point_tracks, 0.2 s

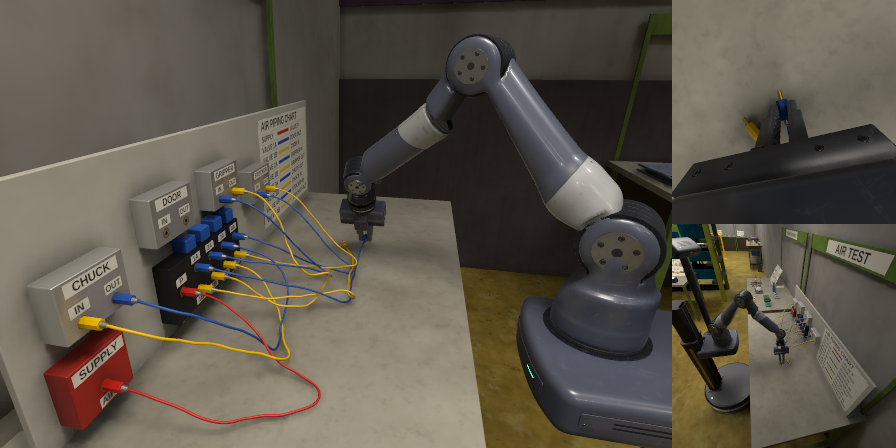R 80 32 1078, 12 64 76, 97 7 -22, 13. Base. Camera 458, 0 -93 -37
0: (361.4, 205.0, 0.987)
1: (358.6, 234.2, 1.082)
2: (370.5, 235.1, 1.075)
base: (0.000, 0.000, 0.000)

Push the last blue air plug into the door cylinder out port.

0: (361.3, 196.2, 0.979)
1: (360.8, 226.6, 1.072)
2: (368.3, 227.1, 1.068)
